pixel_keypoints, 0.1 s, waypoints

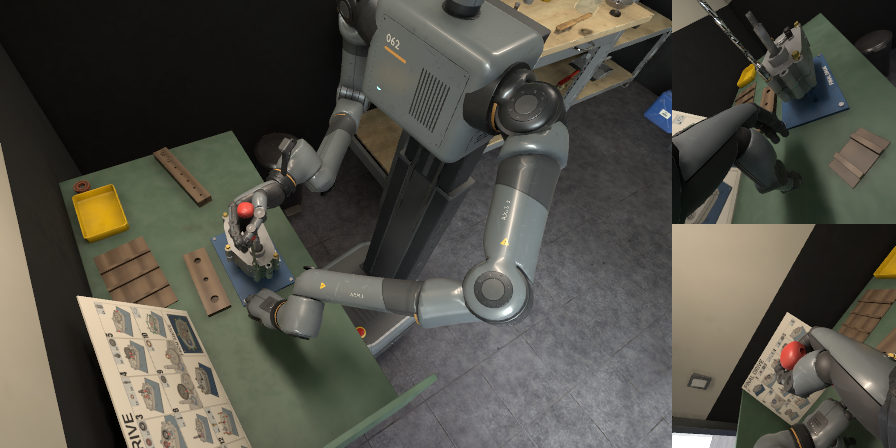R -171 28 773, 7 83 -55, -98 16 12, 0, tips 19 49 120, 24 59 126, 6 48 123, -14 64 121. L -155 220 962, -10 57 82, 78 55 -29, 58, tips 16 -9 124, 27 -84 125, 6 -84 125, -13 -40 67. Base. Camera 1807, 10 -57 -82

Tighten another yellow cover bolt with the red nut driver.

R413447498427515498403524500t498476503i501511498m500520502r500504500 L434604500446649501425622499t500500500i501500500m500500500r500500500 B500500500
